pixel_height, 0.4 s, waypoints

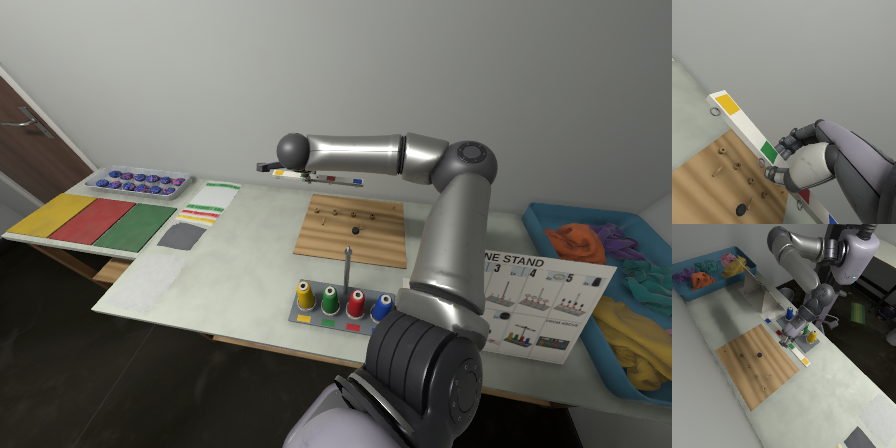R -73 388 521, 2 98 20, 14 -20 97, 17, tips 13 25 105, 19 54 105, 5 55 105, -9 36 47. Base. Head -45 49. Camera 714, 0 75 66, 100 0 0

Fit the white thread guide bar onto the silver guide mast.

R291185315500498500485t501519493i500490497m500493497r500500500 B500500500
